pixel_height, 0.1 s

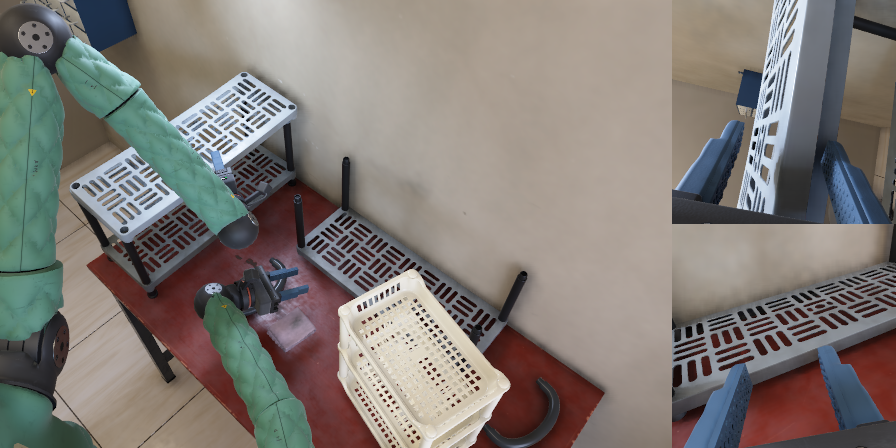R -89 1124 721, 87 23 43, 46 -9 -89, 50. L -276 937 919, -33 6 94, 5 100 -5, 58. Camera 1234, 0 78 62, 100 0 0

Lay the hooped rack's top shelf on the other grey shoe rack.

R297280110 L218166297
